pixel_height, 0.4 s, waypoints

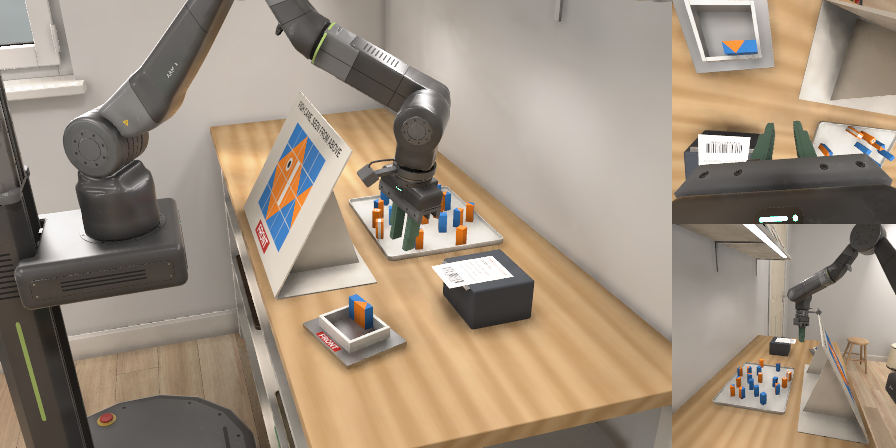R 97 534 1056, -11 98 18, -52 -21 83, 26. Base. Camera 650, -1 43 90, 100 3 0

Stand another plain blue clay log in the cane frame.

R412207108496513497500 B500500500
